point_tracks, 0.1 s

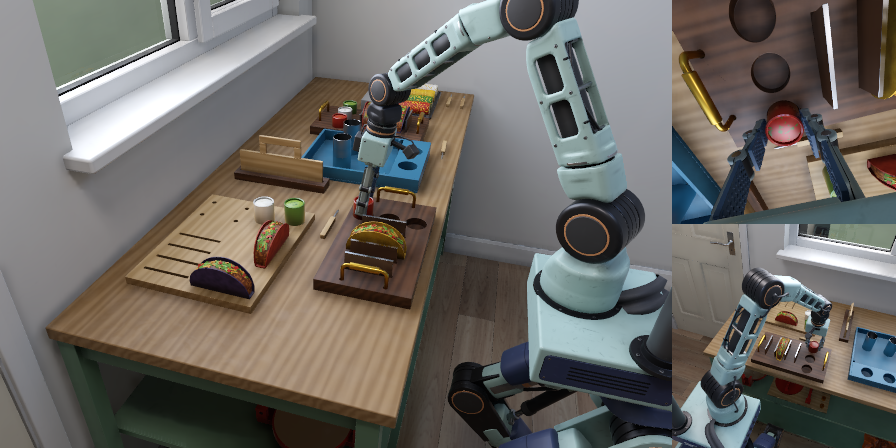R 69 -53 1272, -15 81 57, -29 51 -81, 47. Base. Camera 707, 2 -84 -54
0: (373.8, 155.8, 1.204)
1: (367.4, 193.8, 1.299)
2: (360.5, 207.4, 1.245)
base: (0.000, 0.000, 0.000)

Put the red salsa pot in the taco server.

0: (373.8, 157.7, 1.206)
1: (367.2, 195.9, 1.300)
2: (360.6, 208.8, 1.249)
